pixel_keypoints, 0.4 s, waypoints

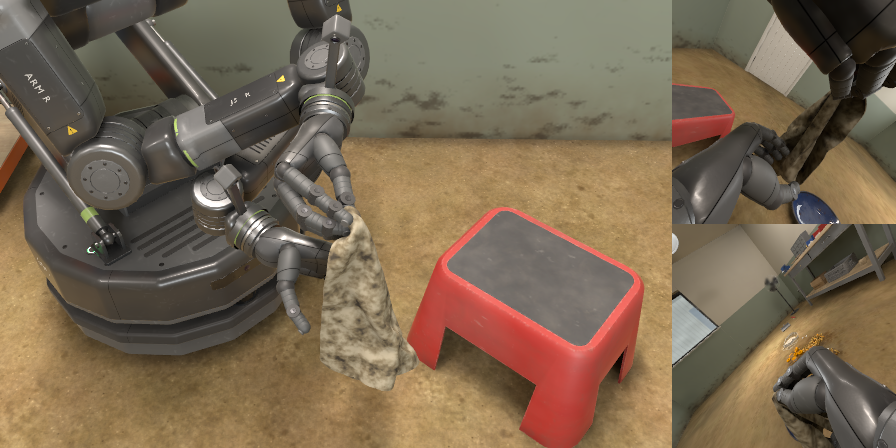R 9 -7 712, 52 72 -45, -85 39 -36, 0, tips 14 43 125, 22 50 126, 6 50 126, -12 47 122, -28 49 109. L -12 114 831, 22 86 -45, -97 18 -14, 40, tips 15 -19 124, 21 -74 125, 4 -74 125, -13 -75 122, -28 -77 109. Camera 1103, -3 -71 -71

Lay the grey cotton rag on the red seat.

R451373500t507543474i497474487m499486492r500500500l500501500 L472519506467656510511644508t500500500m499499501l500500500
